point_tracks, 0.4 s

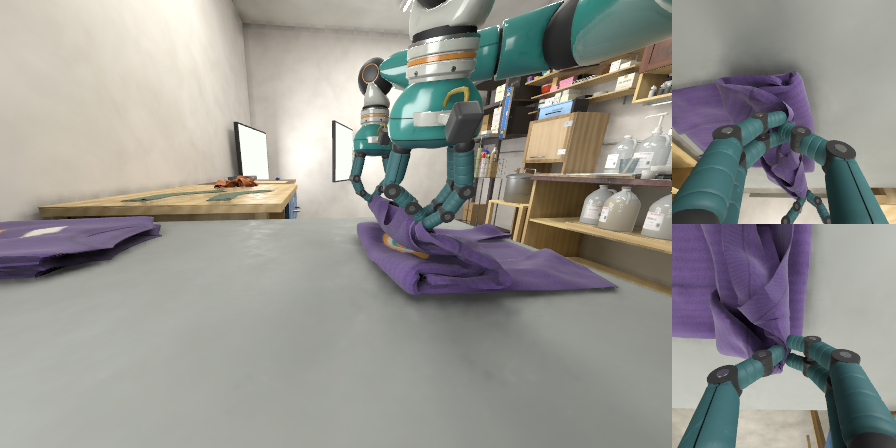R 82 -65 509, 1 97 24, -99 5 -16, 0, tips 0 -8 142, 12 10 144, -12 9 144. L 111 -11 287, 9 87 49, -99 2 15, 0, tips 0 2 141, 12 -6 144, -12 -3 144. Base. Head -46 14. Camera 161, 0 -97 -24
0: (372.9, 138.4, 0.480)
1: (375.3, 194.3, 0.511)
2: (366.8, 194.5, 0.508)
3: (0.000, -0.008, 0.142)
4: (0.012, 0.010, 0.144)
5: (-0.012, 0.009, 0.144)
10: (433.5, 110.1, 0.228)
11: (413.3, 214.7, 0.288)
12: (429.6, 214.4, 0.285)
13: (0.000, 0.002, 0.141)
14: (0.012, -0.006, 0.144)
15: (-0.012, -0.003, 0.144)
base: (0.000, 0.000, 0.000)
head: (-0.801, 0.243)

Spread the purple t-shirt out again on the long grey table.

0: (373.6, 138.4, 0.481)
1: (375.8, 194.3, 0.511)
2: (367.4, 194.5, 0.508)
3: (0.000, 0.017, 0.127)
4: (0.012, -0.011, 0.134)
5: (-0.012, -0.011, 0.134)
10: (435.0, 110.1, 0.228)
11: (414.3, 214.7, 0.288)
12: (430.7, 214.4, 0.285)
13: (0.000, -0.020, 0.126)
14: (0.012, 0.014, 0.133)
15: (-0.012, 0.015, 0.133)
base: (0.013, 0.015, 0.000)
